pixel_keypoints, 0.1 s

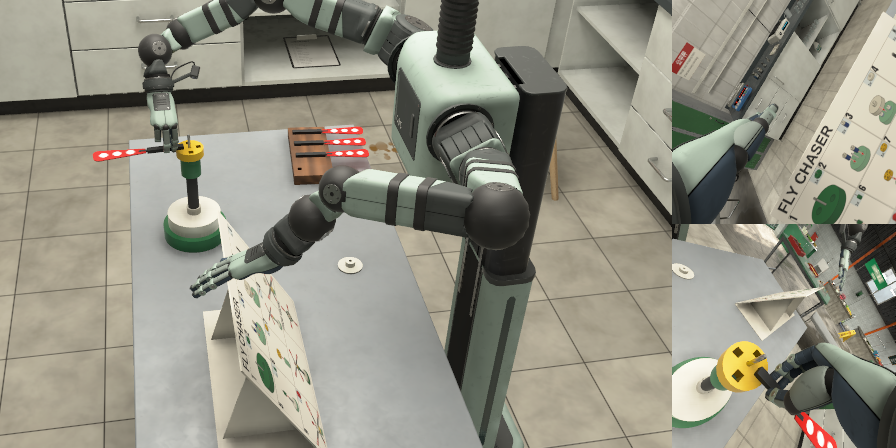R -358 -168 1892, -8 78 62, 25 62 -75, 8, tips 12 27 105, 21 47 105, 4 47 105, -8 36 47. L -139 116 1428, -4 79 61, 100 7 -2, 25, tips 47 -87 62, 23 -120 82, 3 -129 85, -15 -122 82. Base. Camera 1292, 4 -79 -61

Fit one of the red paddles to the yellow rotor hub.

R332310500333378499334386502t503512496i499494498m500495498r500500500 L413518500427606500402603500t500500500i500500500m500500500r500501500
